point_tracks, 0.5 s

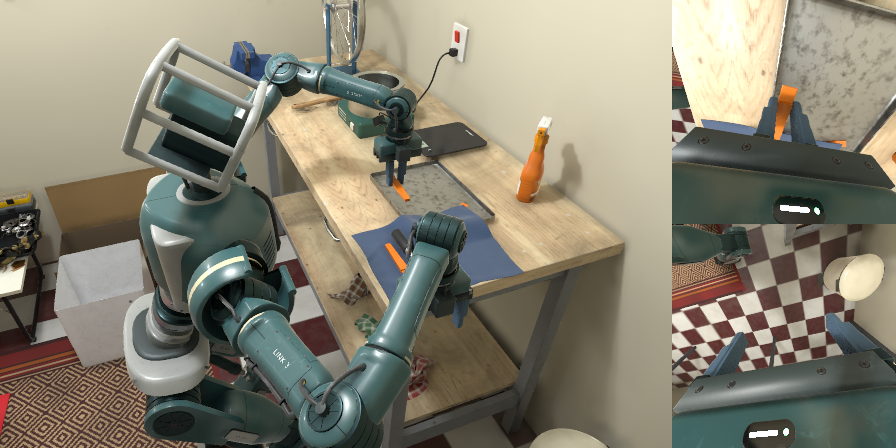R 157 181 865, 1 79 61, 94 -21 25, 110. L 153 -114 1293, 0 79 61, 95 -19 24, 19. Base. Camera 1647, -1 -79 -61
0: (433.3, 277.3, 0.791)
1: (391.5, 337.8, 0.848)
2: (459.0, 317.9, 0.881)
10: (397.4, 137.2, 1.219)
11: (401.0, 177.5, 1.297)
12: (387.1, 180.1, 1.288)
base: (0.000, 0.000, 0.000)

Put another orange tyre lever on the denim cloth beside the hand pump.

0: (433.3, 277.5, 0.791)
1: (391.5, 338.0, 0.848)
2: (459.0, 318.0, 0.881)
10: (396.7, 155.9, 1.139)
11: (399.9, 197.7, 1.217)
12: (386.4, 200.5, 1.207)
